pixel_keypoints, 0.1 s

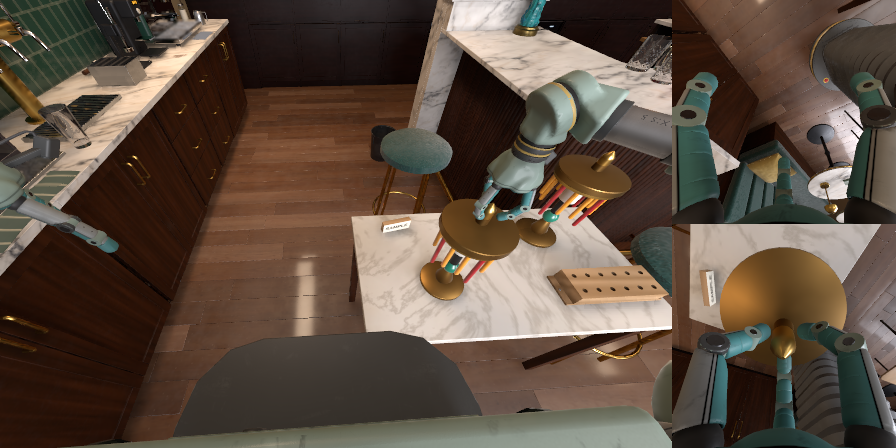R 351 -32 570, 0 65 76, -5 76 -65, 35, tips 0 -26 147, 22 12 147, -22 13 147. L -416 34 362, 0 65 76, 100 -4 4, 142, tips 0 82 147, 71 -41 147, -71 -41 147. Base. Camera 759, 0 -64 -76

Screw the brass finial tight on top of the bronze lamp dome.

R681414501639466499664490503t500500500i500500499m500500500 L129438499 B500500500
